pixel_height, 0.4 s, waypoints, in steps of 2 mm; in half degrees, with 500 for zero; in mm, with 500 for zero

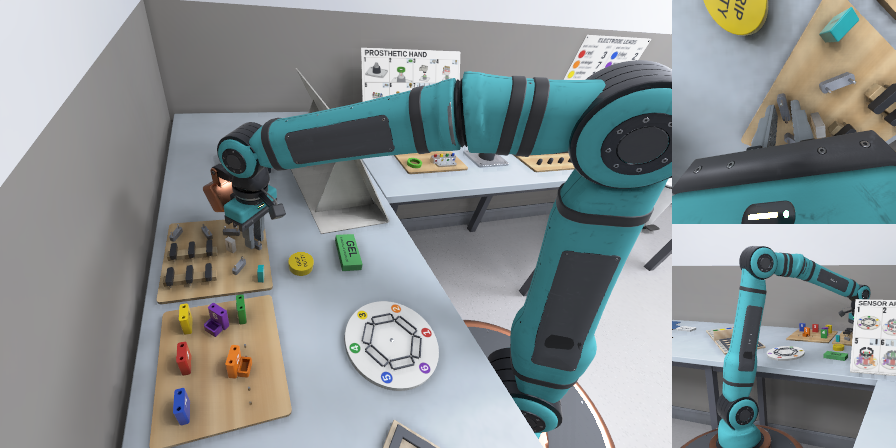R -130 542 557, 0 100 0, -51 0 -86, 21. Camera 1353, 7 65 76, 99 -10 0

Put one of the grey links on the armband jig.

R253239403500499501479
